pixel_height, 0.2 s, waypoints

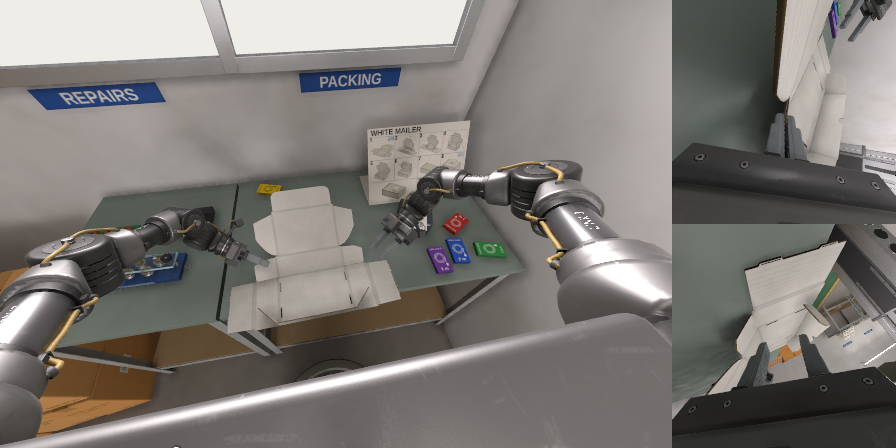R 137 624 375, -64 57 -51, 42 -30 -86, 42. L -236 667 355, 83 54 -16, 36 -73 -59, 2. Base. Head -10 52. Camera 713, 0 79 61, 100 0 0

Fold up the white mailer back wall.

R374245083486514497500 L264263047518506497498 B500500500
